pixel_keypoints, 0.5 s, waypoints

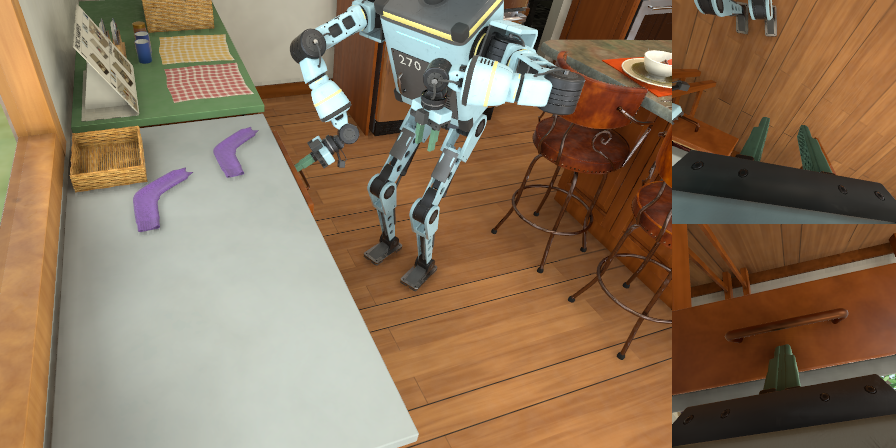R -132 -193 1743, -83 55 6, 37 63 -68, 0. L 258 -235 1473, -5 75 65, 61 54 -58, 40. Base. Camera 1741, 5 -75 -65

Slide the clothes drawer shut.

R487386499457413498459418498 L594322500 B500500500
